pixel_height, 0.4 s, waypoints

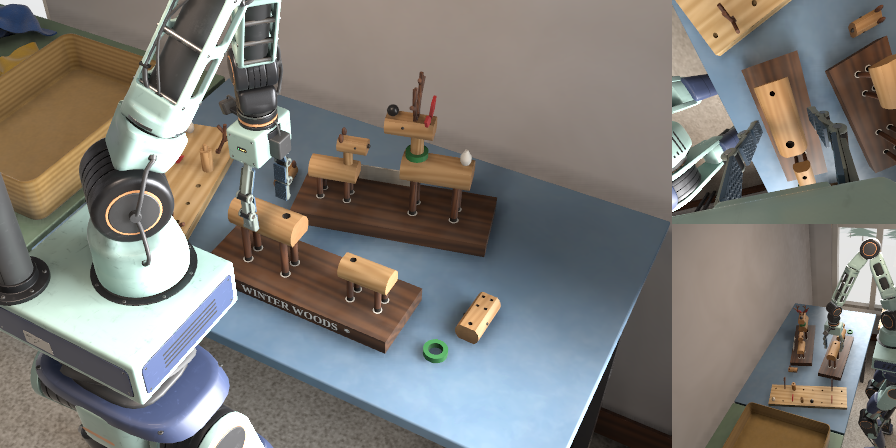R -140 1043 1178, 0 100 0, 54 0 84, 80. Base. Camera 1208, -1 68 73, 100 2 0

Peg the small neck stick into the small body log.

R240164217500530500458 B500500500
